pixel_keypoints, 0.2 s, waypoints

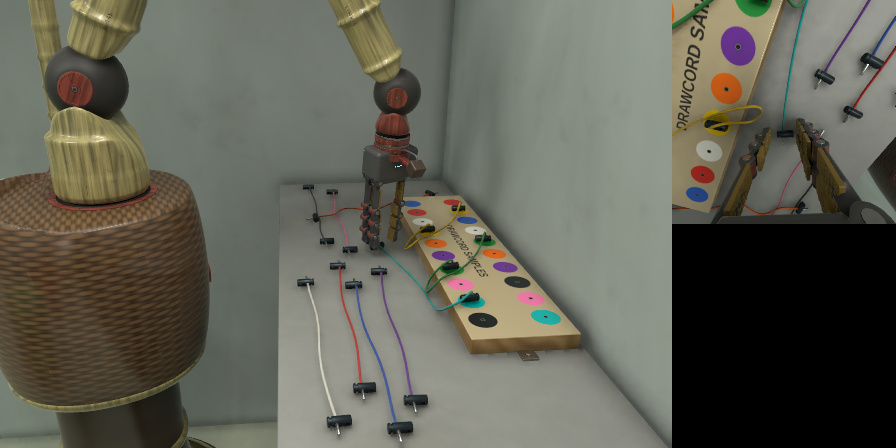R 90 18 1122, -6 89 46, -85 20 -48, 40. Base. Camera 475, 0 -93 -37

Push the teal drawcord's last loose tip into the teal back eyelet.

R550437505556516505531525505
